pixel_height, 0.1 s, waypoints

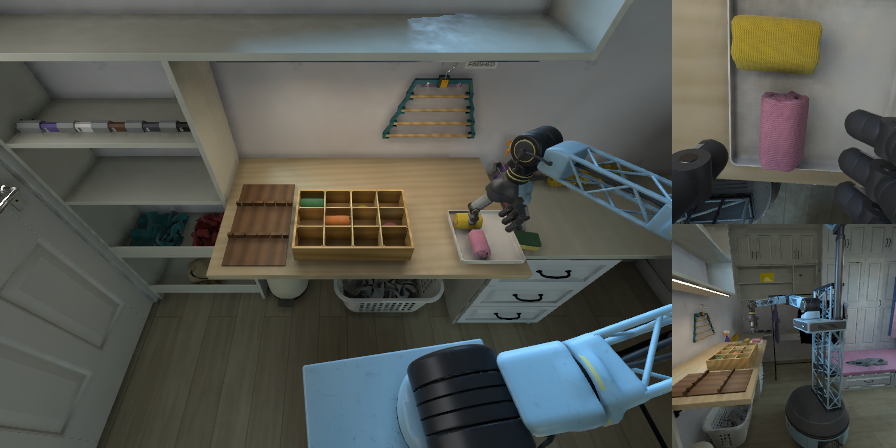R 482 741 610, -1 100 0, 100 1 2, 82, tips 0 -54 176, 30 52 178, 0 51 178, -30 52 178. Base. Camera 880, 0 78 62, 100 0 0

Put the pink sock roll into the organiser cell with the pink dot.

R488224121501501500494t500506500i500497500m500497500r500497500 B500500500
